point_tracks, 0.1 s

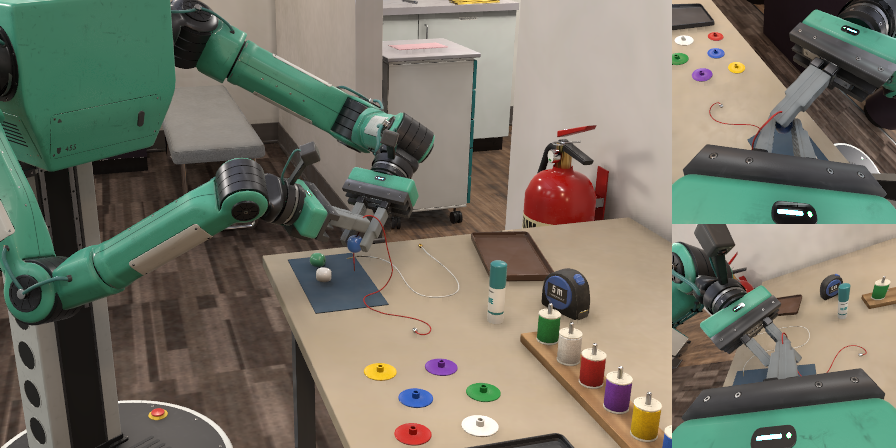R 37 -1 1347, 83 23 52, 37 47 -80, 0. L 33 26 1363, -42 80 -42, -87 -23 43, 24. Camera 1480, -1 -93 -36
0: (293.2, 204.0, 1.285)
1: (356.1, 219.3, 1.355)
2: (361.1, 225.4, 1.339)
10: (385.5, 179.7, 1.414)
11: (343.6, 236.0, 1.373)
12: (368.0, 242.5, 1.354)

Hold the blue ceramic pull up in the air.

0: (293.6, 206.2, 1.286)
1: (354.7, 219.3, 1.361)
2: (363.2, 229.6, 1.334)
10: (386.4, 179.9, 1.413)
11: (350.6, 237.8, 1.367)
12: (361.8, 240.8, 1.358)
